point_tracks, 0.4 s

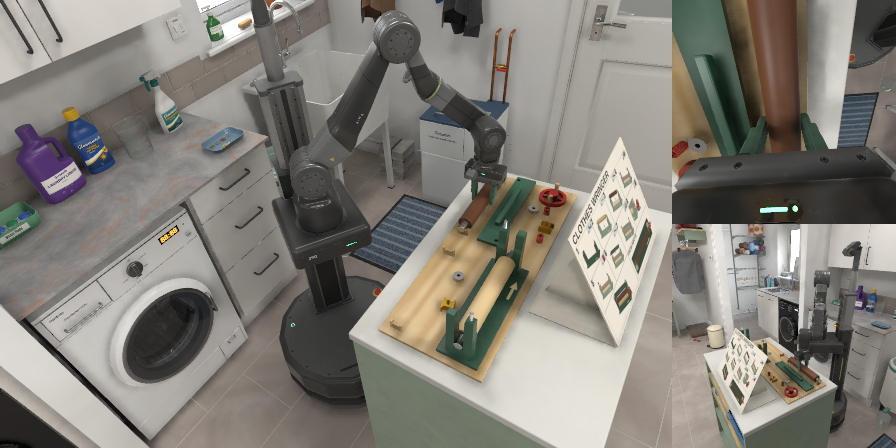R 452 -80 1355, 15 74 66, -80 -30 52, 44. Base. Camera 937, -15 -74 -66
0: (484.9, 164.5, 1.276)
1: (492.3, 199.7, 1.338)
2: (472.2, 194.1, 1.371)
base: (0.000, 0.000, 0.000)

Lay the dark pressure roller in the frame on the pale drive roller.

0: (485.3, 163.2, 1.273)
1: (491.1, 198.0, 1.338)
2: (474.2, 193.3, 1.366)
